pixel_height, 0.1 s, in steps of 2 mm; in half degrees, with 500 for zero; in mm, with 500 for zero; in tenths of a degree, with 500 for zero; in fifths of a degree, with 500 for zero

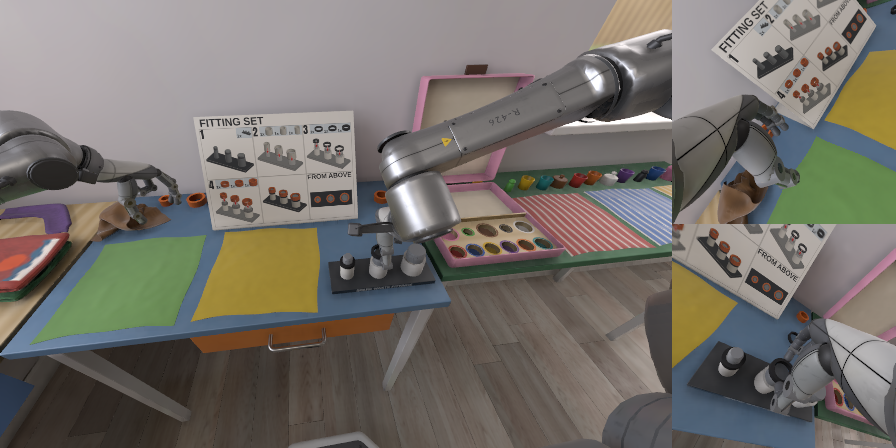R 101 407 360, 0 100 0, 4 0 100, 23, tips 15 23 123, 17 76 124, 7 47 75, -11 44 66. L -420 367 460, 0 100 0, -38 0 -93, 67, tips 12 -10 134, 26 -93 136, 7 -93 135, -11 -44 71. Base. Head -8 42. Camera 1250, 0 67 74, 100 0 0

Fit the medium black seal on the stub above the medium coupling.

R381251421500500500501t500499500i500501500m500500500r500500500 L158207441t499500500i500500500m500500500r500499499 B500500500 E501500
